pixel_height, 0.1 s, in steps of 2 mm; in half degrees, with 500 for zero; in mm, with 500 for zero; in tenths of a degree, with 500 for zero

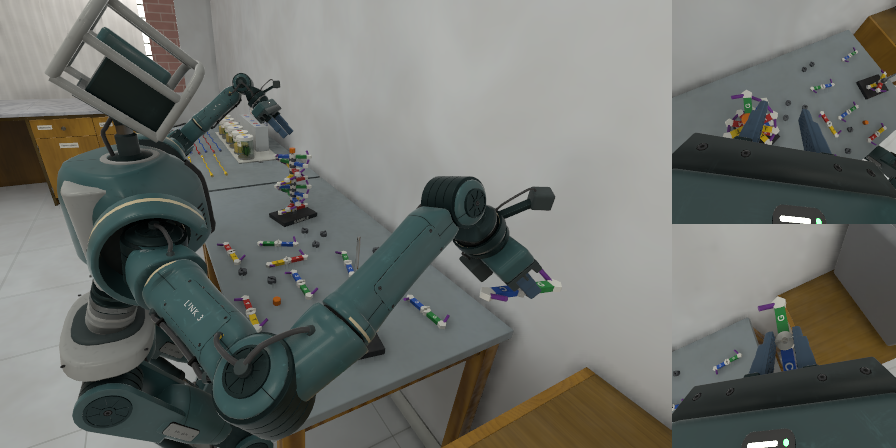R 298 319 442, 70 69 17, 23 0 -97, 24. L -159 297 1239, 69 70 -18, -25 0 -97, 44. Base. Camera 1429, 2 46 89, 100 -4 0

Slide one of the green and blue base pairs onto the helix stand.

R522281555500500500490 L285131566 B496520493
